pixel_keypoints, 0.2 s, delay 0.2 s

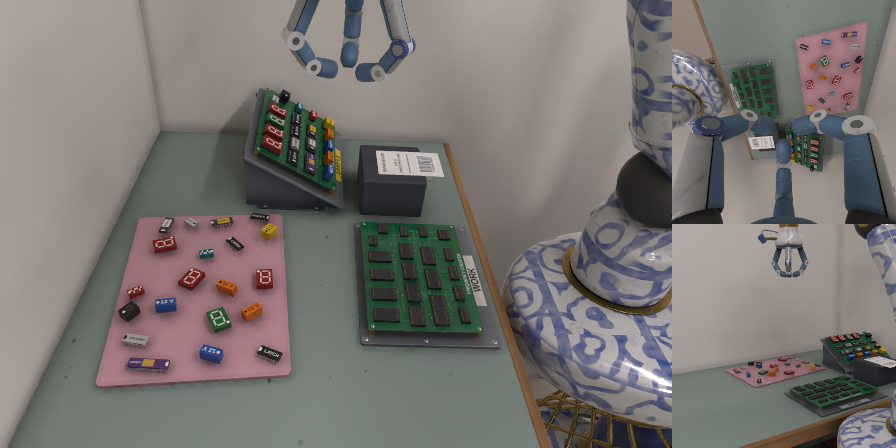R 11 -152 550, -5 77 64, -81 -40 42, 22, tips 0 -19 132, 16 9 132, -16 9 132. Base. Camera 594, 6 -77 -63

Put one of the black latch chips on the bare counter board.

R464247528471433509456397535t500500500i501500500m500500500 B500500500
